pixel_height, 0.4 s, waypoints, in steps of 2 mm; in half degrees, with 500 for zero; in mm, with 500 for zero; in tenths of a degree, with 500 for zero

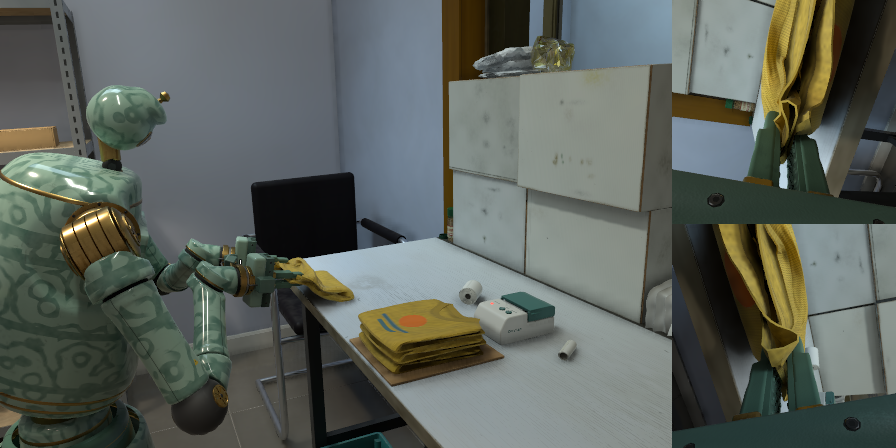R -112 408 1174, 83 20 52, 19 -98 7, 7. L -156 408 1291, 96 20 19, -19 98 -8, 7. Base. Camera 1228, -1 24 97, 100 6 0

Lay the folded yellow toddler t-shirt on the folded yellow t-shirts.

R296272417494500514498 L282258416495500514498 B500500500
